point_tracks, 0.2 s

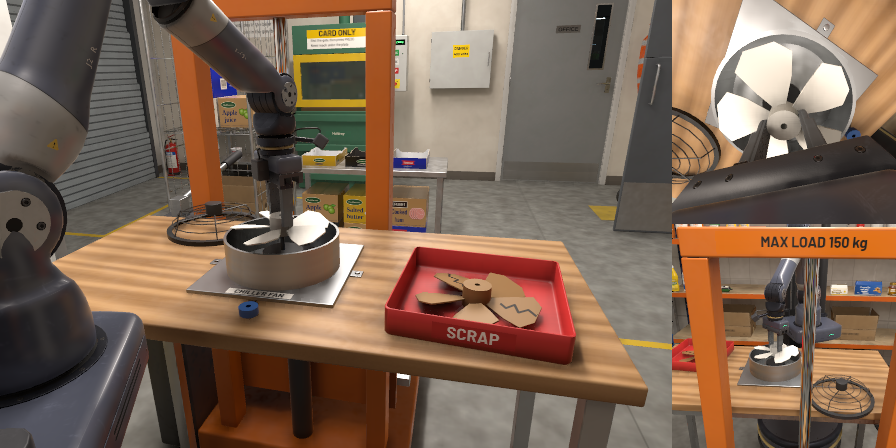R -104 -14 862, 3 94 33, 53 27 -81, 42. Base. Camera 373, -2 -95 -33
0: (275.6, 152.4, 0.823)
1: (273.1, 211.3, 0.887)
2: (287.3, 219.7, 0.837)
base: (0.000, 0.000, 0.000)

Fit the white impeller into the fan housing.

0: (274.4, 153.8, 0.824)
1: (273.1, 213.3, 0.884)
2: (285.0, 220.3, 0.841)
